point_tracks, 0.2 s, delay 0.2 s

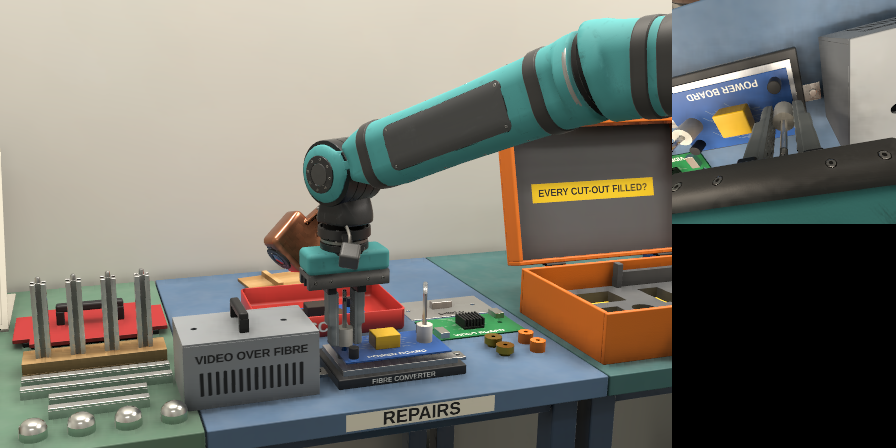R 12 149 1133, 1 97 22, -95 7 -29, 21. Camera 454, 0 -97 -23
0: (343.2, 247.2, 1.106)
1: (357.9, 332.1, 1.139)
2: (329.1, 335.4, 1.127)

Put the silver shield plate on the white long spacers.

0: (343.7, 248.3, 1.106)
1: (364.7, 332.3, 1.142)
2: (322.4, 337.1, 1.124)
